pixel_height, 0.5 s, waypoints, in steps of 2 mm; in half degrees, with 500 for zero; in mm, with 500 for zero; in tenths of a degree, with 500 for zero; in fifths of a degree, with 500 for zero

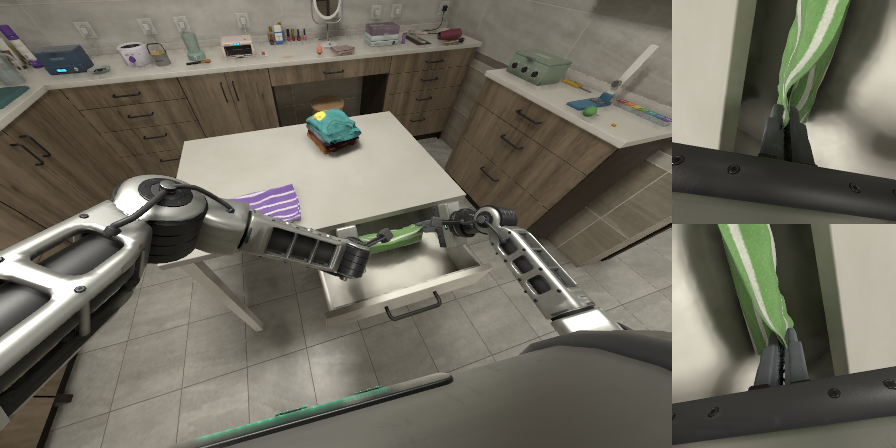R 252 529 402, -40 77 50, -22 -61 76, 4. L 41 529 340, 6 77 64, 22 61 -76, 4. Base. Head -12 52. Camera 1344, 0 79 62, 100 0 0

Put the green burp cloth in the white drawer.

R421236396494500498502 L352254397494500498496 B500500500 E500500
